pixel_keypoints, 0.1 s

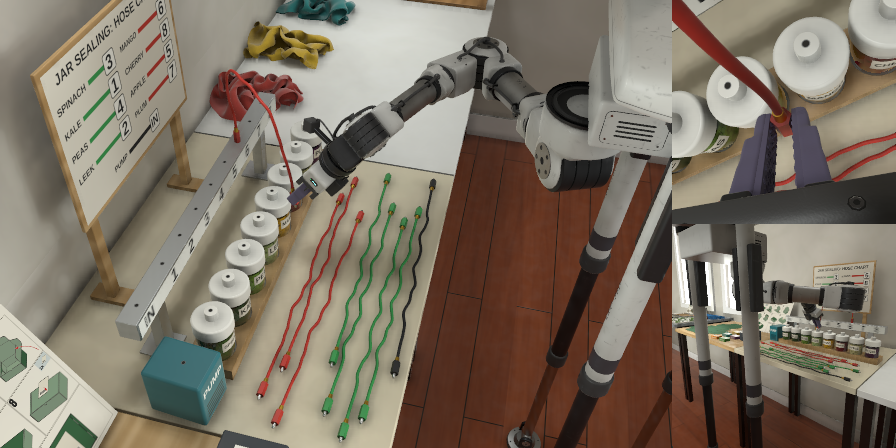R -77 -56 1410, -58 45 68, 46 -51 73, 13. Base. Camera 1896, 0 -73 -69

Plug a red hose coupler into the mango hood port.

R493393513451433515456425507 B500500500
